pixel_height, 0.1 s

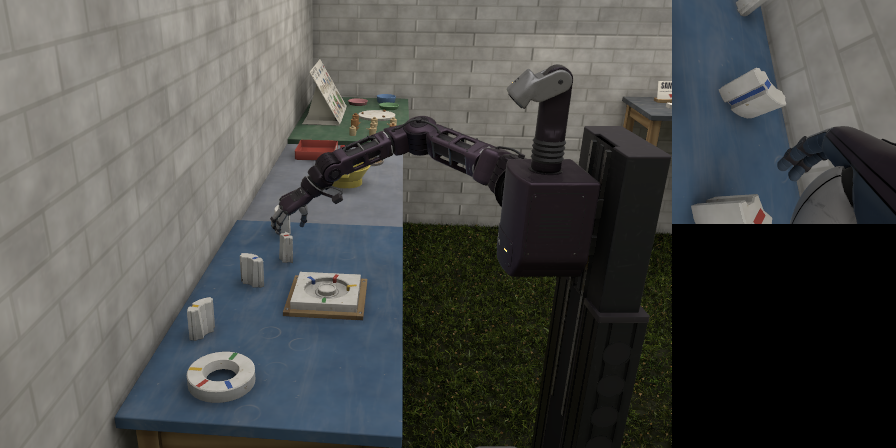R -124 696 1644, -18 94 30, -87 -1 -50, 62, tips 13 2 104, 20 77 105, 5 76 105, -8 34 55, -18 33 50. Base. Camera 807, 0 39 92, 100 0 0

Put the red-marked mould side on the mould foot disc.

R286226102503508501501t500499500i500500499r500500499l500500500 B500500500
